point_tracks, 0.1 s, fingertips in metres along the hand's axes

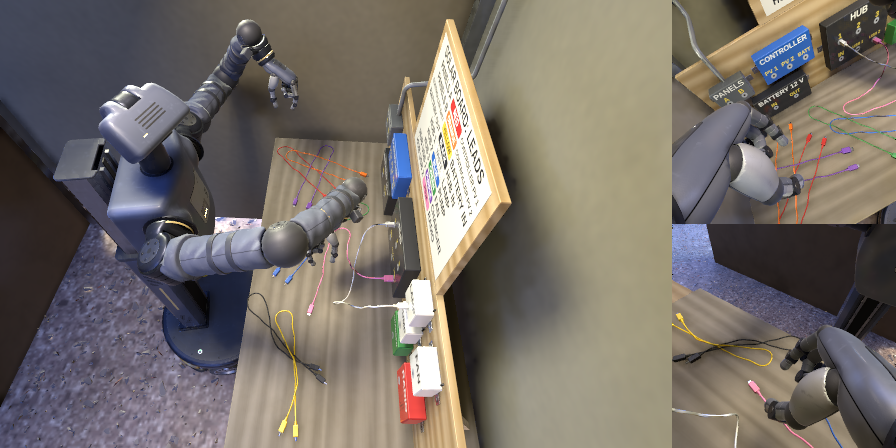R -39 104 1034, 7 88 47, -98 15 -14, 24, tips 15 20 125, 15 74 125, 6 43 74, -10 40 66, -21 39 60. L -165 -383 1159, -8 75 65, -99 -12 3, 24, tips 15 -20 125, 16 -74 126, 6 -44 74, -10 -41 66, -21 -39 60. Base. Camera 1116, 5 -56 -83
0: (317.9, 222.4, 0.978)
1: (329.1, 258.0, 1.037)
2: (314.0, 260.5, 1.031)
3 thumb: (0.015, 0.020, 0.125)
4 index: (0.015, 0.074, 0.125)
5 middle: (0.006, 0.043, 0.074)
6 ring: (-0.010, 0.040, 0.066)
7 little: (-0.021, 0.039, 0.060)
10: (283.0, 65.2, 1.081)
11: (276.9, 103.2, 1.160)
12: (290.4, 104.8, 1.159)
13 thumb: (0.015, -0.020, 0.125)
14 index: (0.016, -0.074, 0.126)
15 middle: (0.006, -0.044, 0.074)
16 ring: (-0.010, -0.041, 0.066)
17 little: (-0.021, -0.039, 0.060)
base: (0.000, 0.000, 0.000)

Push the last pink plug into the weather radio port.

0: (322.8, 225.8, 1.005)
1: (328.3, 262.4, 1.060)
2: (313.4, 261.3, 1.060)
3 thumb: (0.015, 0.019, 0.124)
5 middle: (0.006, 0.044, 0.074)
10: (283.2, 65.3, 1.081)
11: (277.0, 103.2, 1.160)
12: (290.6, 104.8, 1.159)
13 thumb: (0.015, -0.019, 0.125)
16 ring: (-0.010, -0.041, 0.065)
